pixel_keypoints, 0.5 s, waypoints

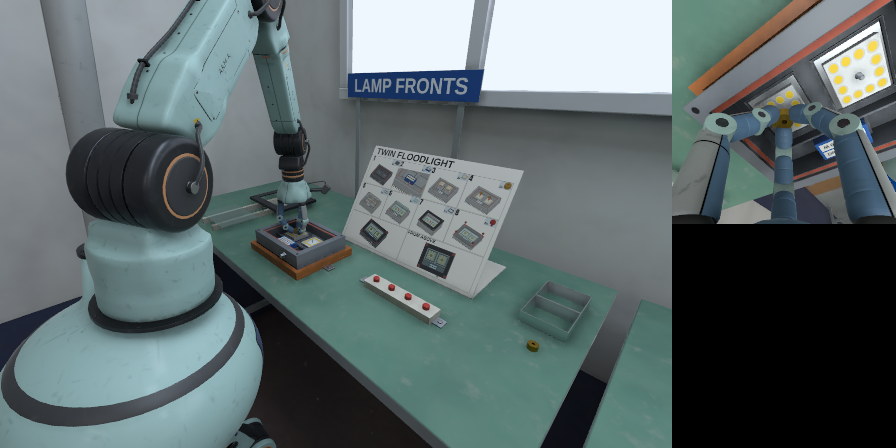R -116 12 932, 1 91 42, -36 40 -84, 12, tips 0 -13 146, 12 7 146, -12 7 146. Base. Camera 450, -1 -91 -41

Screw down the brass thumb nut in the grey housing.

R457446500462503492457506508t500514492i480489487m520489487
